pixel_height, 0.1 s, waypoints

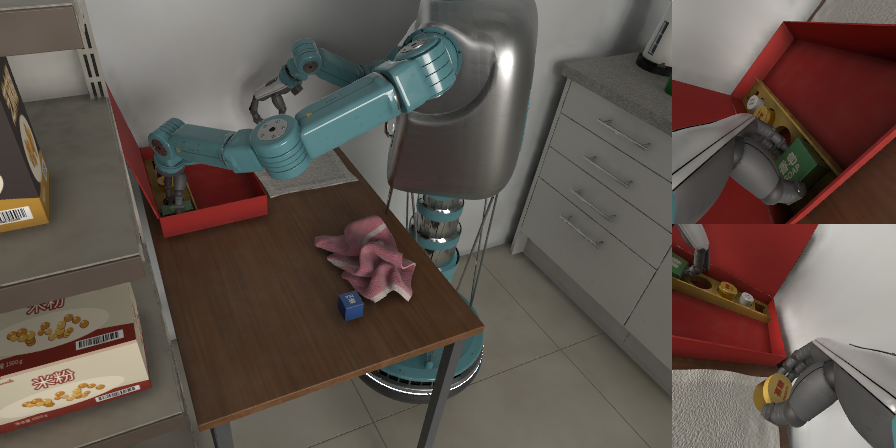R -157 710 1303, 1 100 0, -97 1 25, 41, tips 16 17 125, 21 73 125, 4 73 125. L -353 781 1005, -2 97 -26, 39 -23 -89, 45, tips 15 -15 124, 21 -75 126, 4 -75 126. Base. Camera 827, 3 63 77, 100 -4 0

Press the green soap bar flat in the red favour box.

R268122117500500501486t501514498i498491498m500496499 L176205046500500500506t500503500i500496500m500497500 B500500500
